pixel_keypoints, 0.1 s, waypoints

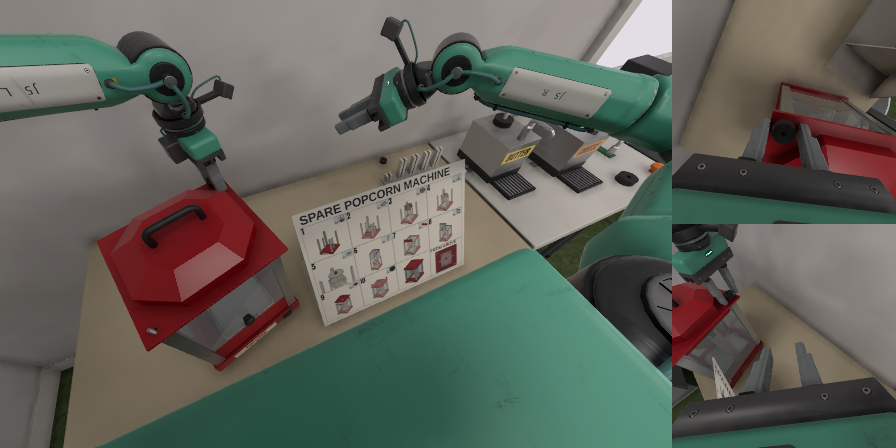R 16 -202 522, -80 21 56, 19 -79 58, 30. L -242 -87 525, 0 59 81, 71 57 -41, 36. Base. Head -24 54. Camera 674, 0 -59 -81

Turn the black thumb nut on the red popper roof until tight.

R564302498505357498509336498 L350355500388441507367427493 B500501500 E503500
